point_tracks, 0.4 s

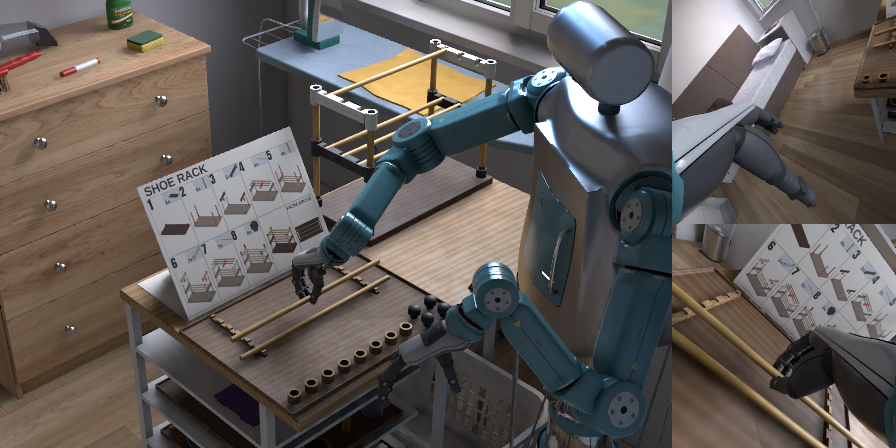R -56 151 2265, -1 85 52, -69 -38 61, 7, tips 15 35 124, 24 57 126, 6 57 125. L 135 268 1727, 0 85 52, 98 -9 15, 96, tips 15 12 123, 21 -106 124, 4 -106 125. Base. Camera 1362, 0 -85 -52
0: (308.0, 247.0, 2.202)
1: (312.5, 297.6, 2.257)
2: (303.9, 292.2, 2.273)
3: (0.015, 0.035, 0.124)
4: (0.024, 0.057, 0.126)
5: (0.006, 0.057, 0.125)
10: (422.7, 329.7, 1.665)
11: (454.4, 385.7, 1.736)
12: (384.0, 393.8, 1.718)
13: (0.015, 0.012, 0.123)
14: (0.021, -0.106, 0.124)
15: (0.004, -0.106, 0.125)
base: (0.000, 0.000, 0.000)

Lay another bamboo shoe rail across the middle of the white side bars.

0: (302.8, 198.6, 2.179)
1: (306.7, 250.2, 2.236)
2: (299.7, 246.8, 2.247)
3: (0.017, 0.052, 0.119)
4: (0.022, 0.048, 0.123)
5: (0.006, 0.051, 0.122)
10: (422.8, 329.8, 1.665)
11: (454.5, 385.7, 1.736)
12: (384.2, 393.8, 1.719)
